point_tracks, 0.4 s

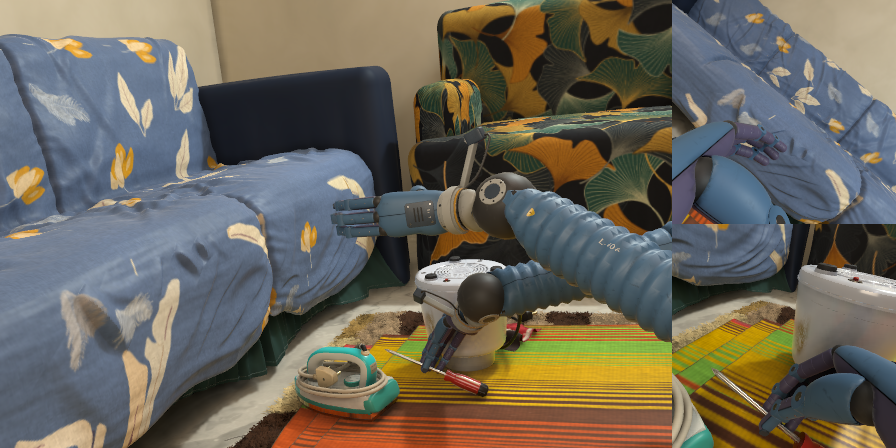R 179 274 1414, -42 84 35, 27 -25 93, 1, tips 15 33 144, 23 50 142, 6 49 142, -11 49 138. L 72 -32 1117, -25 -5 97, 96 -18 23, 116, tips 15 27 139, 23 -111 142, 6 -111 142, -11 -111 137. Camera 638, -12 -97 -19
0: (455.4, 314.1, 1.373)
1: (425.5, 365.2, 1.404)
2: (427.2, 360.6, 1.424)
3: (0.015, 0.033, 0.144)
4: (0.023, 0.050, 0.142)
5: (0.006, 0.049, 0.142)
6: (-0.011, 0.049, 0.138)
10: (408.1, 204.6, 1.001)
11: (422.3, 195.1, 1.133)
12: (339.4, 210.0, 1.101)
13: (0.015, 0.027, 0.139)
14: (0.023, -0.111, 0.142)
15: (0.006, -0.111, 0.142)
16: (-0.011, -0.111, 0.137)

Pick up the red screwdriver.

0: (475.9, 302.6, 1.345)
1: (433.2, 347.5, 1.375)
2: (434.4, 343.5, 1.394)
3: (0.017, 0.054, 0.141)
4: (0.021, 0.039, 0.137)
5: (0.005, 0.043, 0.139)
6: (-0.011, 0.047, 0.137)
10: (409.7, 202.2, 0.990)
11: (423.2, 192.7, 1.120)
12: (343.5, 206.3, 1.092)
13: (0.015, 0.019, 0.141)
14: (0.023, -0.102, 0.142)
15: (0.006, -0.102, 0.142)
16: (-0.011, -0.103, 0.137)
